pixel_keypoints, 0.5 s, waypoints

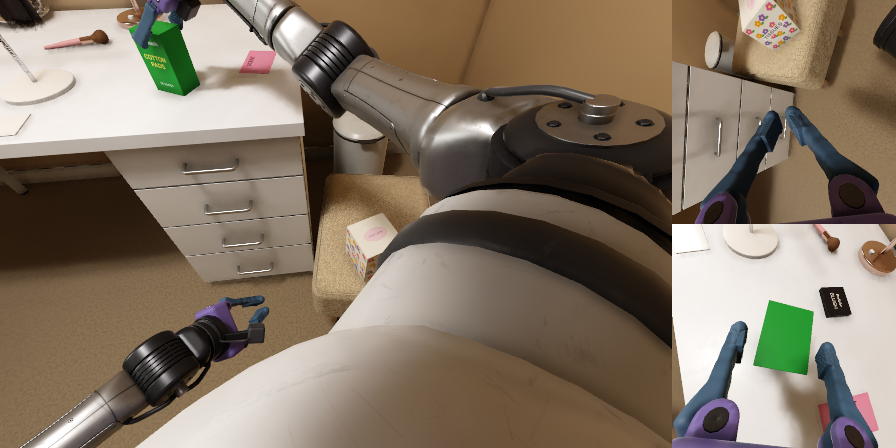R -360 -397 609, -65 21 73, 39 -73 56, 86. L -154 165 589, 36 -12 92, 41 91 -5, 7. Camera 1108, 0 -61 -79

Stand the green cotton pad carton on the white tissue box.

R338167551304244545341215541 L377665500425634500418611500
